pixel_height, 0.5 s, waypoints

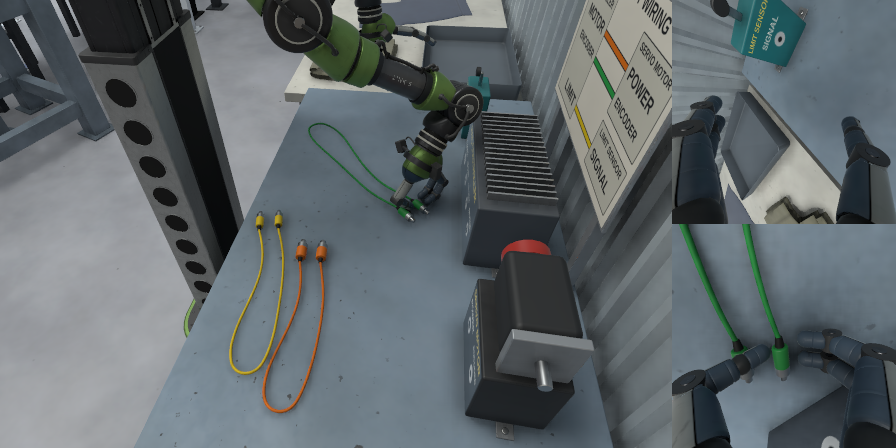R 154 645 687, 0 100 0, 82 0 57, 26, tips 0 -22 129, 12 21 130, -12 21 130. L 168 500 1070, 71 71 -3, -69 68 -23, 126, tips 0 75 145, 12 -74 147, -12 -74 147. Base. Camera 645, -3 71 70, 100 4 0

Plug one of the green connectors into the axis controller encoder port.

R416204000500500500483t500508500i500491500m500491500 L407062145
